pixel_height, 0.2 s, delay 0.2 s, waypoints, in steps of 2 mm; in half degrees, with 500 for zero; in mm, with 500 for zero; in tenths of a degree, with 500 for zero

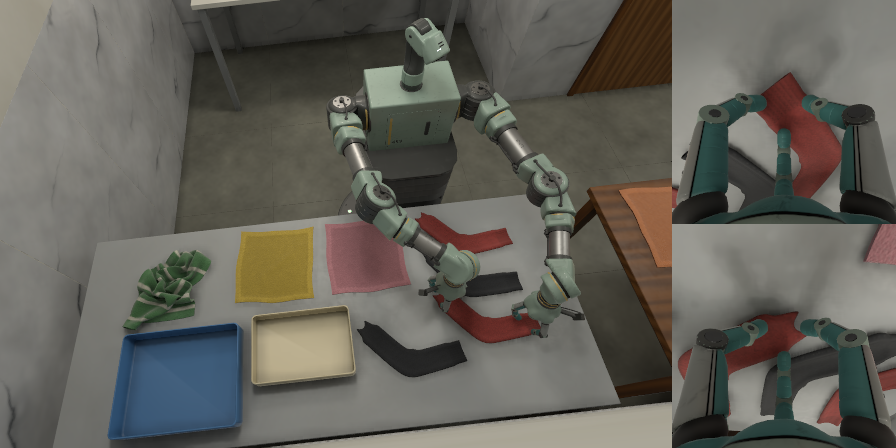R 275 1203 388, 0 100 0, 20 0 98, 43, tips 0 -30 147, 26 15 146, -26 15 146. L 521 1202 304, 3 99 -13, 9 -13 -99, 47, tips 0 32 146, 27 -16 146, -28 -16 146. Base. Camera 2029, -5 88 48, 100 5 0

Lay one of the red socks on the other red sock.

R443295409500501500499t500500500i500500500m500500500 L528321409500500500501t500500500i500500500m500500500 B499500500
